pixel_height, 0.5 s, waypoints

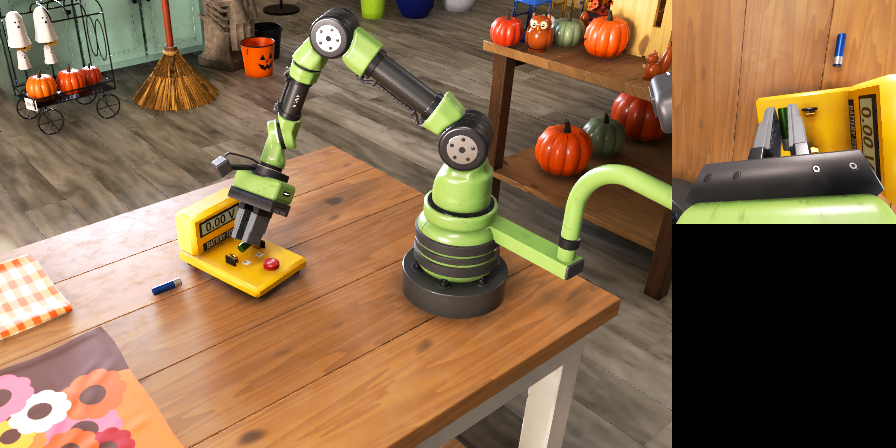R -153 639 1047, -34 82 -46, -81 0 59, 13. Camera 737, 0 51 86, 100 1 0

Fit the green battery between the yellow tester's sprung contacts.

R245227090501503500487
